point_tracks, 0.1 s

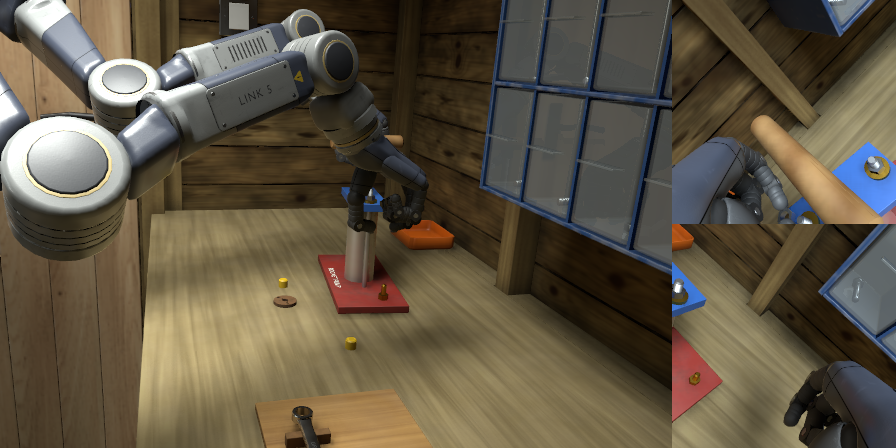R 60 15 777, -9 95 29, 91 -4 41, 10, tips 17 29 107, 17 65 108, 6 43 74, -10 40 66, -21 39 59. L 42 -94 1011, -6 96 28, -100 -4 -7, 3, tips 18 -34 106, 19 -57 108, 6 -45 62, -10 -42 56, -22 -41 51. Base. Camera 377, 5 -96 -27
0: (392.2, 142.2, 0.742)
1: (370.8, 234.8, 0.771)
2: (391.3, 233.7, 0.783)
3: (0.017, 0.029, 0.107)
4: (0.017, 0.065, 0.108)
5: (0.006, 0.043, 0.074)
6: (-0.010, 0.040, 0.066)
7: (-0.021, 0.039, 0.059)
10: (365.3, 94.7, 0.978)
11: (353.5, 167.1, 1.010)
12: (366.9, 167.7, 1.012)
13: (0.018, -0.034, 0.106)
14: (0.019, -0.057, 0.108)
15: (0.006, -0.045, 0.062)
16: (-0.010, -0.042, 0.056)
17: (-0.022, -0.041, 0.051)
base: (0.000, 0.000, 0.000)

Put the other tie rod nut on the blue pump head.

0: (392.1, 142.2, 0.742)
1: (370.8, 234.8, 0.771)
2: (391.1, 233.7, 0.783)
5: (0.006, 0.043, 0.073)
7: (-0.021, 0.039, 0.060)
10: (365.2, 98.3, 0.979)
11: (354.3, 170.5, 1.012)
12: (366.1, 171.0, 1.013)
13: (0.018, -0.036, 0.104)
14: (0.020, -0.052, 0.106)
15: (0.006, -0.044, 0.063)
16: (-0.010, -0.042, 0.057)
17: (-0.021, -0.040, 0.052)
